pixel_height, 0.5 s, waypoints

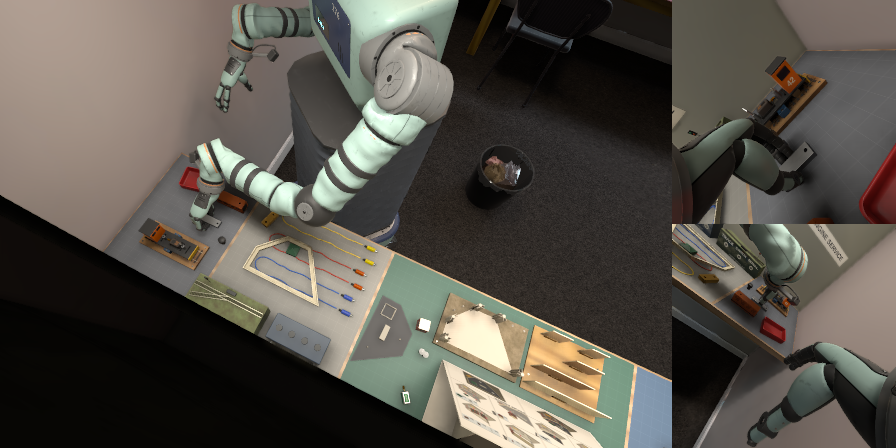R -230 809 727, 0 100 0, -65 0 -76, 81, tips 13 -10 103, 18 89 104, 3 90 105. L -297 919 404, 0 100 0, 43 0 90, 20, tips 12 -21 105, 17 -54 105, 3 -54 105. Base. Camera 932, 5 92 40, 100 -6 0

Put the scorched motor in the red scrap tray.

R236097123500500500500 L198210073500500500512t500505500i500492500m500492500 B500500500
